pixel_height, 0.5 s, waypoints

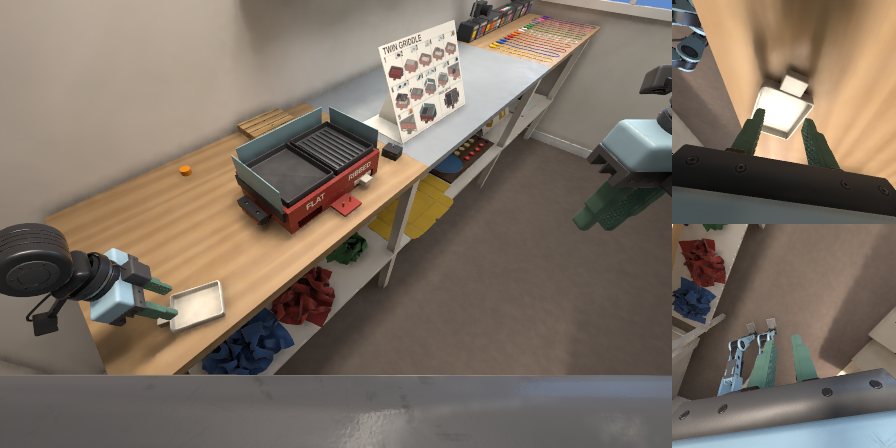R 327 255 221, 0 100 1, 100 0 0, 21. L -320 484 215, 28 95 15, -53 2 85, 48. Base. Head 0 50. Camera 548, 0 77 64, 100 0 0

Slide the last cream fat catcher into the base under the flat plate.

R598218293500500500500 L149305062503519500500 B500500500 E500500
